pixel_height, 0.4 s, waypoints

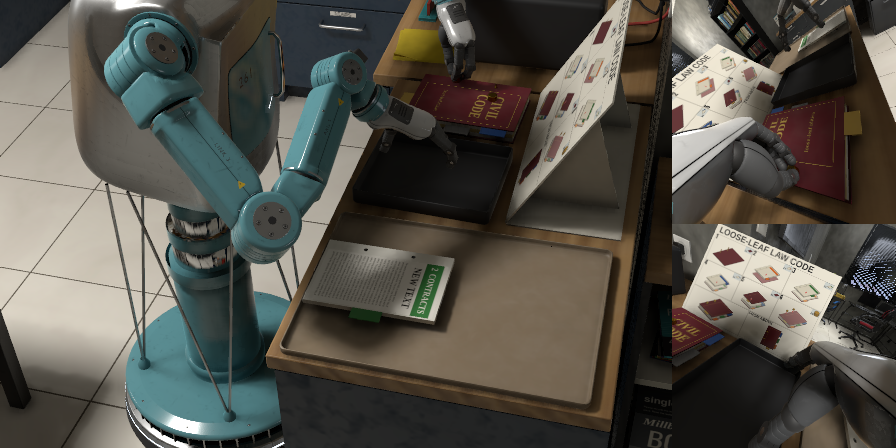R 82 1040 1469, 11 94 31, 94 0 -33, 96, tips 15 -12 123, 21 106 124, 4 106 125. L 178 1090 1806, -1 100 0, -42 0 91, 6, tips 17 -37 123, 23 -57 124, 6 -59 124. Base. Camera 1143, -3 63 78, 100 5 0

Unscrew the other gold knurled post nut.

R417151104 L454069058500499500496t499497499i499501500m500501500 B500500500
